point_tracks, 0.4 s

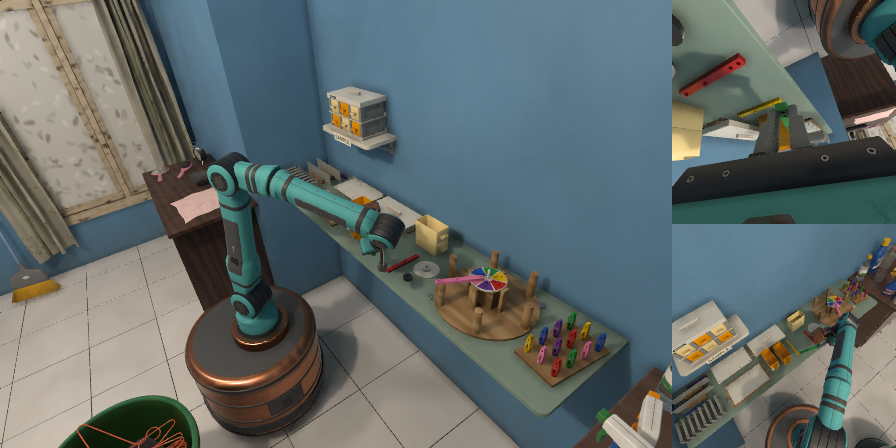R 124 89 1250, -8 31 95, -96 23 -16, 13. Base. Camera 1718, -11 -83 -55
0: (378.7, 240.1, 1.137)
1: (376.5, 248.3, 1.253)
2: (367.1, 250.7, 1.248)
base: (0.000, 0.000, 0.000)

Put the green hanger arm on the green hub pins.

0: (410.6, 247.8, 1.044)
1: (411.5, 255.8, 1.157)
2: (405.0, 256.1, 1.160)
